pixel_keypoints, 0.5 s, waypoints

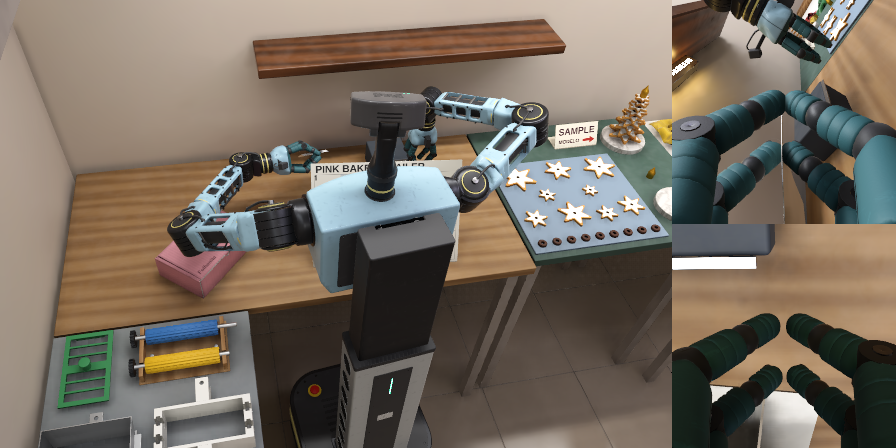R 260 -202 1882, -3 68 73, 98 -13 16, 3, tips 19 -10 131, 19 9 131, -19 9 131, -19 -9 131. L -62 -205 1776, 96 -19 22, 12 94 31, 0, tips 18 7 130, 19 -6 130, -19 -8 131, -19 5 131. Base. Camera 1351, 3 -68 -73

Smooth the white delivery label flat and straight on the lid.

R586358499579403500582402499t500500500i500500500m500500500r500500500 L438406500478400500477391500t500499499i500504499m500504499r500497499 B499502514
